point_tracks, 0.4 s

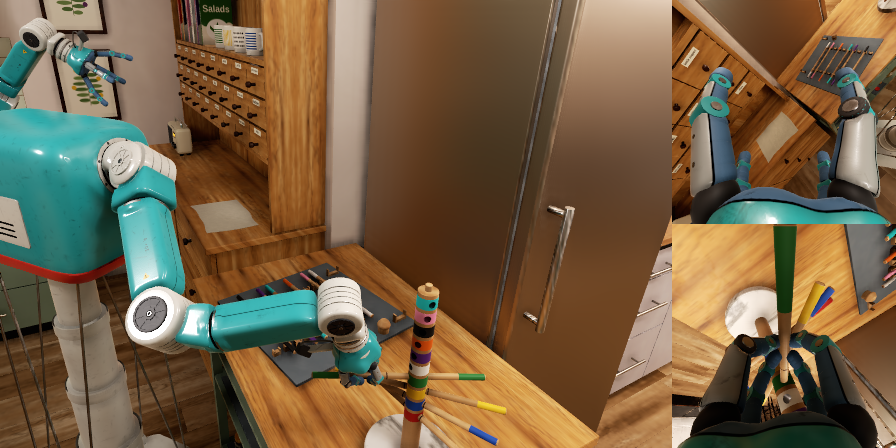R 53 274 840, 22 70 68, 69 -61 39, 13, tips 0 -13 123, 14 0 123, 0 14 123, -12 0 123. L -622 -407 1301, 82 47 33, 22 27 -94, 126, tips 0 73 123, 73 0 123, 0 -73 123, -73 0 123. Base. Camera 1628, 2 -91 -41
0: (351.0, 338.8, 0.758)
1: (357.8, 379.8, 0.834)
2: (369.9, 366.5, 0.847)
3: (0.000, -0.013, 0.123)
4: (0.014, 0.000, 0.123)
5: (0.000, 0.014, 0.123)
6: (-0.012, 0.000, 0.123)
10: (72.8, 54.3, 1.261)
11: (109.2, 78.7, 1.232)
12: (121.0, 80.0, 1.369)
13: (0.000, 0.073, 0.123)
14: (0.073, 0.000, 0.123)
15: (0.000, -0.073, 0.123)
16: (-0.073, 0.000, 0.123)
base: (0.000, 0.000, 0.000)

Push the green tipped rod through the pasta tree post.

0: (364.7, 338.7, 0.760)
1: (372.9, 377.1, 0.838)
2: (380.0, 369.1, 0.845)
3: (0.001, 0.002, 0.115)
4: (-0.011, 0.003, 0.107)
5: (0.002, -0.012, 0.104)
6: (0.012, 0.003, 0.106)
10: (72.8, 54.3, 1.261)
11: (109.2, 78.8, 1.232)
12: (121.0, 80.0, 1.369)
